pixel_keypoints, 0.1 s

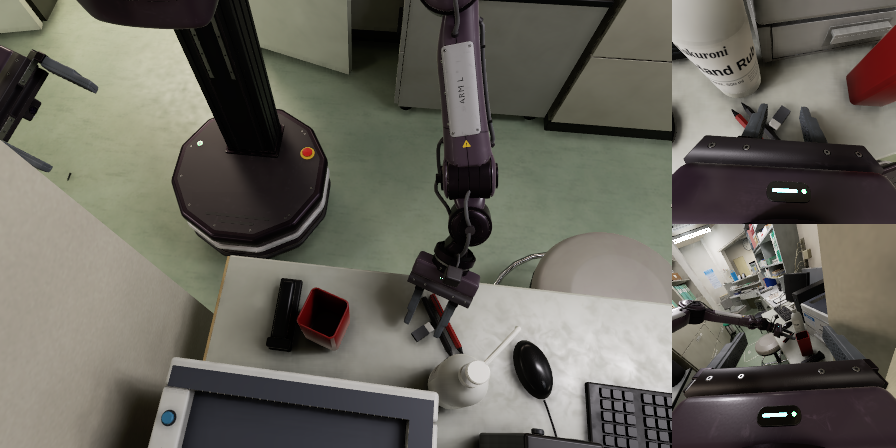R -358 -132 618, 89 43 -11, -44 89 -11, 110. L 158 178 850, -29 88 39, -89 -39 22, 46. Camera 902, -4 -40 -91

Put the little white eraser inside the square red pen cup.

R155294500253286500203413500 L610566507
